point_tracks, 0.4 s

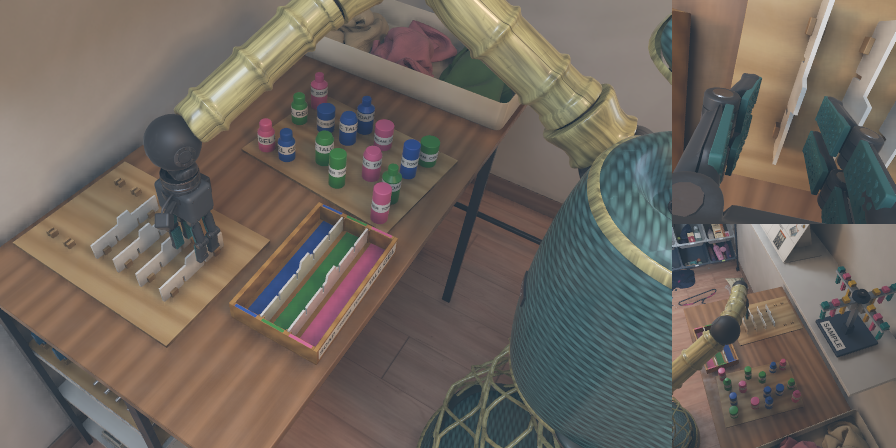R -258 30 1076, -3 68 74, -84 -42 35, 46. Camera 1726, 3 -67 -74
0: (183.3, 192.9, 0.987)
1: (207.6, 247.5, 1.064)
2: (180.4, 232.0, 1.087)

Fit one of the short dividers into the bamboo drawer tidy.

0: (176.5, 193.1, 0.988)
1: (200.7, 247.7, 1.065)
2: (173.6, 232.0, 1.088)
